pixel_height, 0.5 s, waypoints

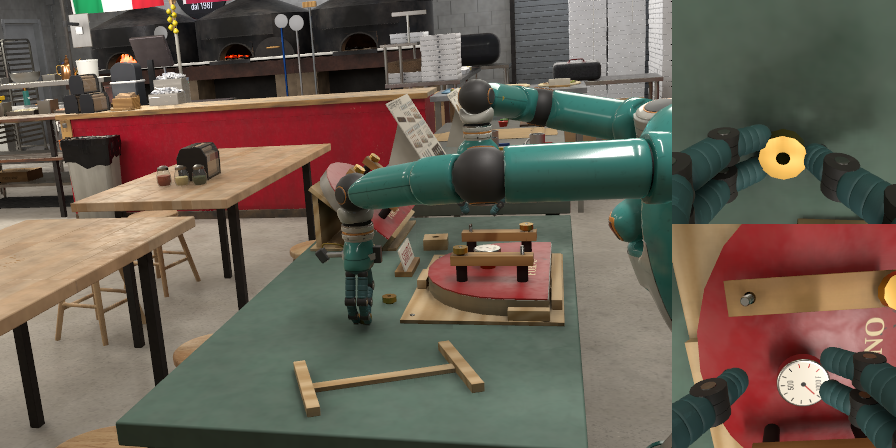R 278 368 1653, 0 100 0, 96 0 -28, 44, tips 0 -31 145, 12 31 147, -12 30 147. L 12 506 1426, 0 100 0, 28 0 96, 20, tips 0 20 145, 12 -16 146, -12 -18 147. Base. Camera 522, -2 22 97, 100 8 0

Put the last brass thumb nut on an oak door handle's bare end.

R456216144500452499501t500500500i500500500m500500500 L375279081500500500485t500481492i500514495m500517493 B500500500
